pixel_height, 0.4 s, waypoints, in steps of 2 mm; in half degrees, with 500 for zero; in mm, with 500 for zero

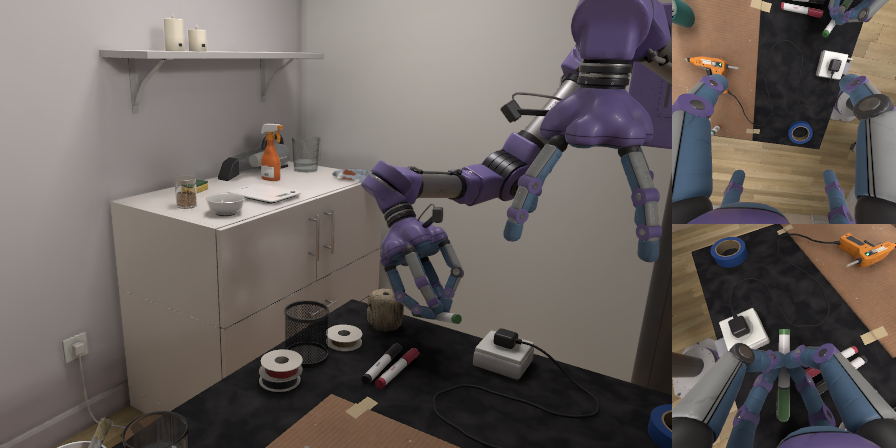R 201 458 969, 35 74 -57, -86 50 12, 5, tips 0 -10 173, 10 1 171, 5 15 176, -15 -5 176. L 339 219 743, 0 100 0, -33 0 94, 195, tips 0 110 179, 110 0 179, 0 -110 179, -110 0 179. Camera 1306, 1 29 96, 100 -2 0

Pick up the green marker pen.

R431331416521550506495t500505497i490500494m495481488r518505488 L581222544
